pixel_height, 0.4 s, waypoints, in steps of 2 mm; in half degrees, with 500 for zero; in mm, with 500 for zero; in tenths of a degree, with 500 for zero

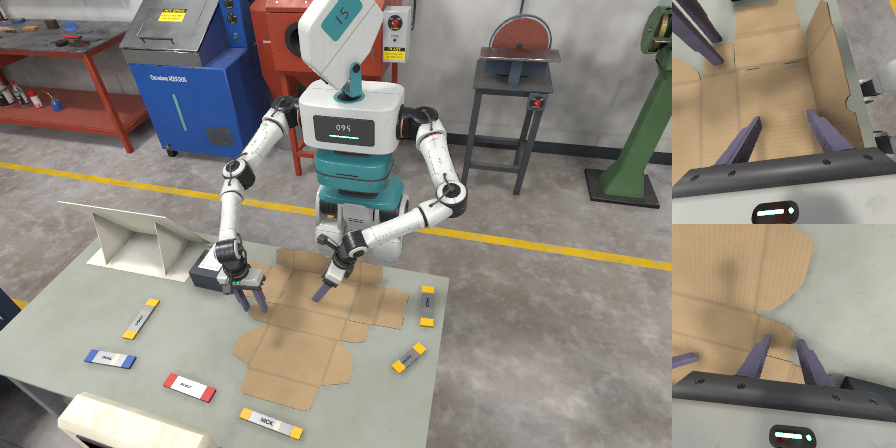R -328 1053 798, 10 100 0, -97 9 21, 51. L -121 1050 866, -46 88 14, 30 0 95, 85. Base. Camera 1869, -5 67 74, 100 7 0

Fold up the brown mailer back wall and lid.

R259308408500500499499 L321289401500500499501 B500500500
